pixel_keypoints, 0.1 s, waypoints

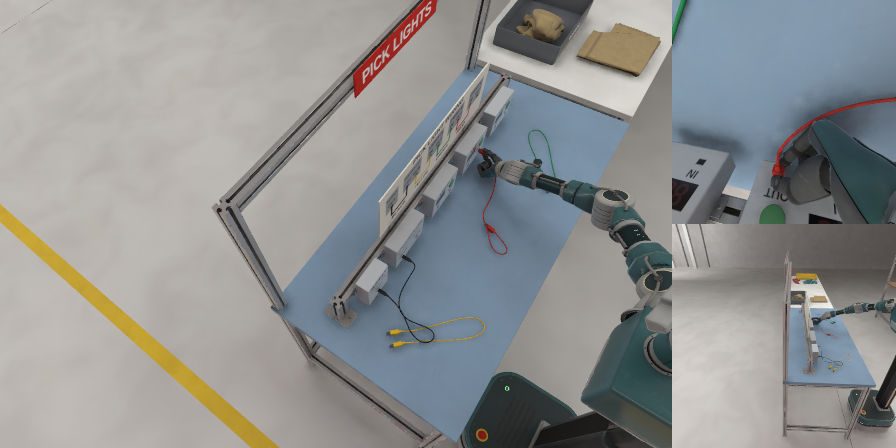R 561 -264 1657, -30 -77 56, 5 58 82, 1, tips 15 34 125, 16 55 126, 6 45 62, -10 43 56, -22 42 51. Base. Camera 2252, -9 -50 -86

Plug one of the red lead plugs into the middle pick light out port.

R661430501646394503645397498t504535484i507465481m500499501r500500500l501499501 B500500500
